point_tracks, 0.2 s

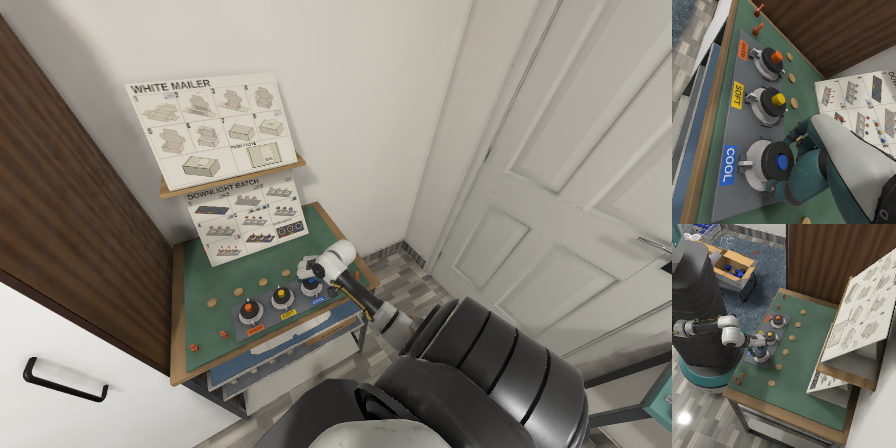R -89 203 801, 1 54 84, -100 -3 3, 34, tips 15 14 124, 15 82 125, 6 45 63, -11 43 56, -22 42 51. Base. Head -43 42. Camera 753, 0 -74 -67
0: (305.9, 267.2, 0.700)
1: (317.6, 280.2, 0.800)
2: (302.4, 279.6, 0.802)
3: (0.015, 0.014, 0.124)
4: (0.015, 0.082, 0.125)
5: (0.006, 0.045, 0.063)
6: (-0.011, 0.043, 0.056)
7: (-0.022, 0.042, 0.051)
base: (0.000, 0.000, 0.000)
head: (-0.749, 0.732)

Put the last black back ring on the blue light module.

0: (306.0, 267.8, 0.702)
1: (315.5, 280.7, 0.802)
2: (304.6, 280.2, 0.804)
3: (0.017, 0.032, 0.121)
4: (0.016, 0.064, 0.123)
6: (-0.010, 0.043, 0.056)
